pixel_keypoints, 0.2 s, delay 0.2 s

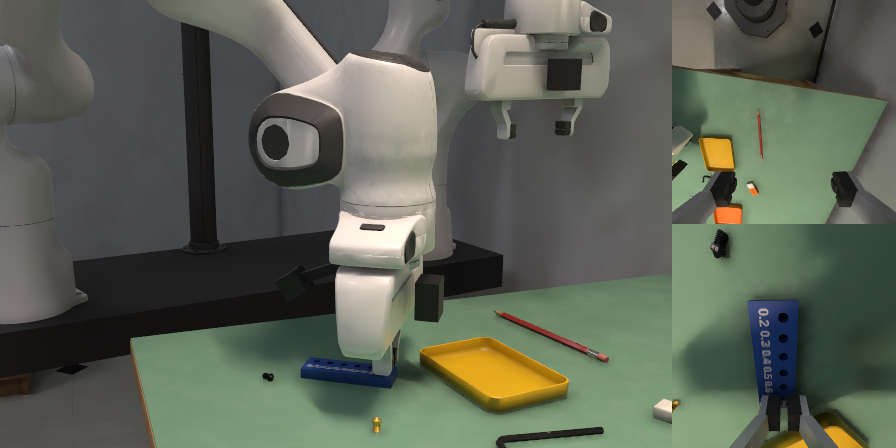R 48 128 708, 0 98 21, 29 -20 94, 6. L 246 -119 899, 0 98 21, 88 -10 47, 80. Camera 294, 0 -98 -21

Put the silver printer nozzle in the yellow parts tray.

R550494496546681500551671492 L703203500
